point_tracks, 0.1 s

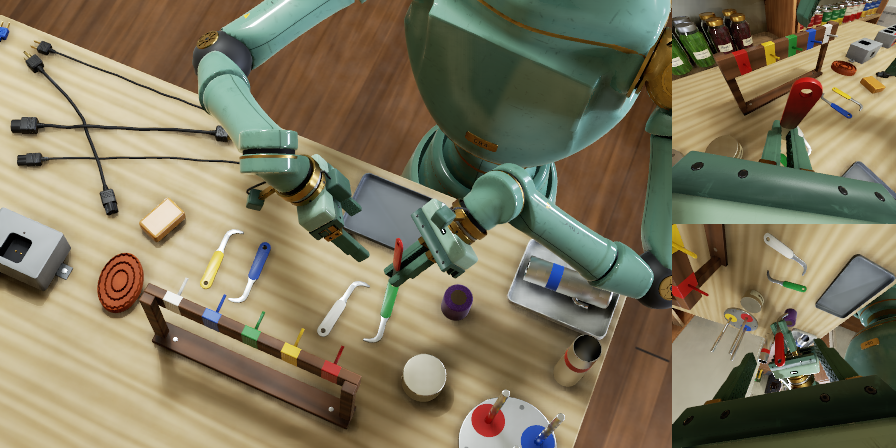R 29 9 1502, 57 50 65, -11 -74 66, 80. L 92 78 1575, -75 59 30, -37 -75 54, 9. Camera 1624, 2 -41 -91
0: (306.6, 186.4, 1.424)
1: (359.0, 255.0, 1.469)
2: (350.5, 204.2, 1.535)
10: (455.8, 227.7, 1.539)
11: (390.9, 266.3, 1.583)
12: (398.5, 280.9, 1.568)

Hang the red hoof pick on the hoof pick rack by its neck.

0: (287.6, 172.1, 1.405)
1: (341.7, 243.8, 1.448)
2: (333.3, 189.3, 1.519)
10: (433.2, 228.7, 1.543)
11: (377.7, 279.4, 1.583)
12: (385.4, 288.8, 1.574)
